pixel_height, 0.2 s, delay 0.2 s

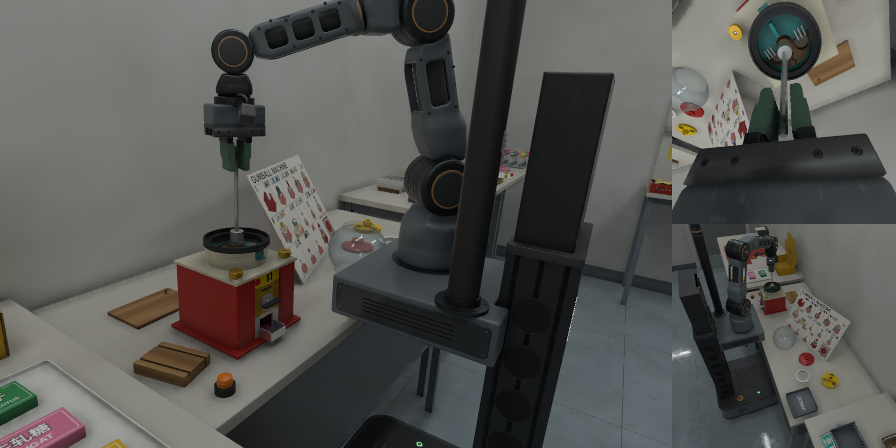R -176 131 796, 1 100 1, -83 1 -56, 16. Base. Camera 464, 2 29 96, 100 -5 0

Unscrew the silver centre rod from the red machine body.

R235162334501605501500 B500500500
